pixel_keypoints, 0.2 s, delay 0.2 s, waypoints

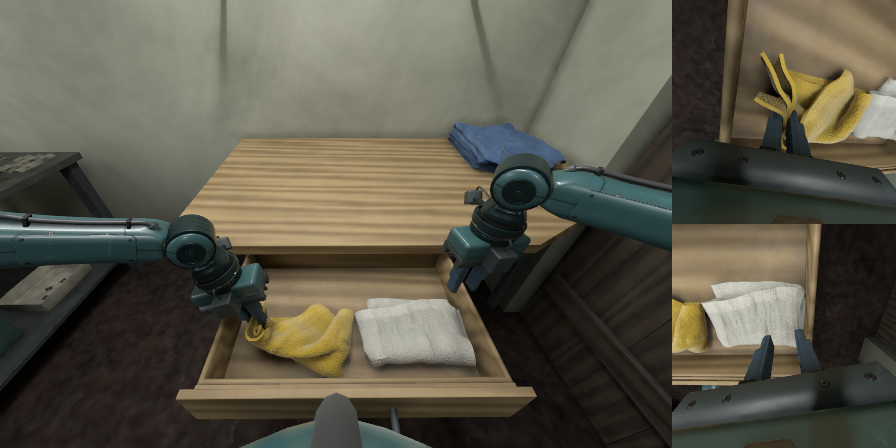R 231 108 460, -5 79 62, 98 -8 18, 29. L -151 182 485, 26 76 59, 96 -25 -10, 8. Base. Head 0 38. Camera 1181, 0 -79 -62

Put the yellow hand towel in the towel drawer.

R653512500613589500637585500 L387582503424640503414643502 B500500500
